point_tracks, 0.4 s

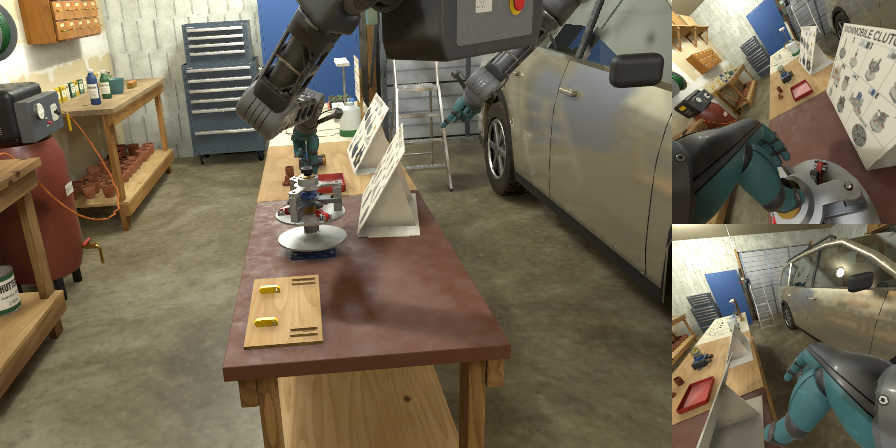R 350 -314 1922, -52 59 62, 55 -32 77, 44, tips 15 6 125, 15 87 126, 7 44 74, -10 41 66. L -72 -163 1782, 7 94 34, 27 31 -91, 44, tips 20 -15 125, 24 -74 126, 6 -74 125, -10 -40 66. Base. Camera 704, -6 -94 -34
0: (475.1, 92.4, 1.847)
1: (444.9, 122.6, 1.897)
2: (453.7, 118.4, 1.947)
3: (0.015, 0.006, 0.125)
4: (0.015, 0.087, 0.126)
5: (0.007, 0.044, 0.074)
6: (-0.010, 0.041, 0.066)
10: (305.9, 123.4, 1.740)
11: (312.1, 168.0, 1.753)
12: (306.9, 162.8, 1.810)
13: (0.020, -0.015, 0.125)
14: (0.024, -0.074, 0.126)
15: (0.006, -0.074, 0.125)
16: (-0.010, -0.040, 0.066)
base: (0.000, 0.000, 0.000)

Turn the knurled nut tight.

0: (474.9, 92.5, 1.847)
1: (444.7, 122.7, 1.897)
2: (453.4, 118.5, 1.947)
6: (-0.010, 0.041, 0.065)
10: (294.3, 124.9, 1.732)
11: (300.1, 169.5, 1.747)
12: (295.7, 164.6, 1.800)
13: (0.012, -0.022, 0.124)
16: (-0.010, -0.040, 0.065)
